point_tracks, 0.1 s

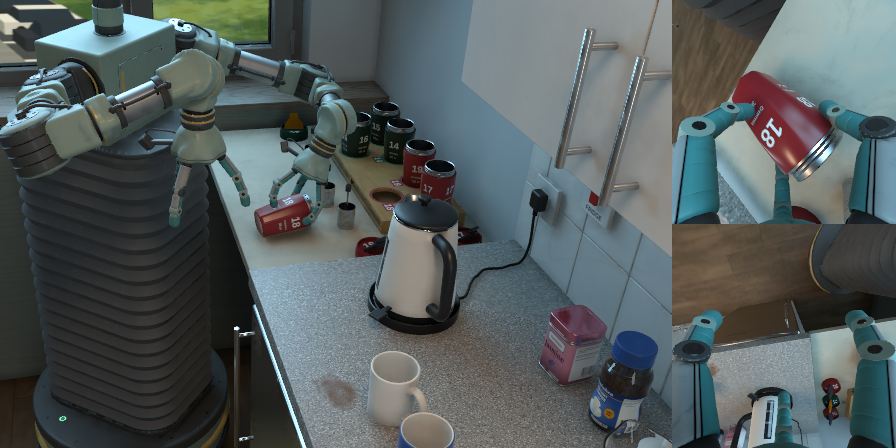R -248 -45 1427, -6 86 51, 40 -45 80, 142, tips 0 -82 147, 71 41 147, -71 41 147. L -107 -40 1855, -46 84 27, 0 -30 95, 84, tips 0 52 146, 39 -23 145, -44 -29 147. Base. Camera 1827, 6 -86 -51
0: (197.4, 138.7, 1.366)
1: (174.0, 218.3, 1.362)
2: (221.9, 180.7, 1.492)
3: (0.000, -0.082, 0.147)
4: (0.071, 0.041, 0.147)
5: (-0.071, 0.041, 0.147)
10: (312.8, 162.4, 1.823)
11: (290.8, 200.2, 1.904)
12: (288.6, 212.5, 1.805)
13: (0.000, 0.052, 0.146)
14: (0.039, -0.023, 0.145)
15: (-0.044, -0.029, 0.147)
base: (0.000, 0.000, 0.000)

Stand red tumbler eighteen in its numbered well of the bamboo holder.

0: (197.7, 138.7, 1.366)
1: (174.3, 218.3, 1.362)
2: (222.2, 180.8, 1.492)
10: (312.8, 153.2, 1.811)
11: (291.0, 195.3, 1.863)
12: (290.0, 200.1, 1.825)
13: (0.000, 0.026, 0.141)
14: (0.012, -0.008, 0.137)
15: (-0.014, -0.003, 0.137)
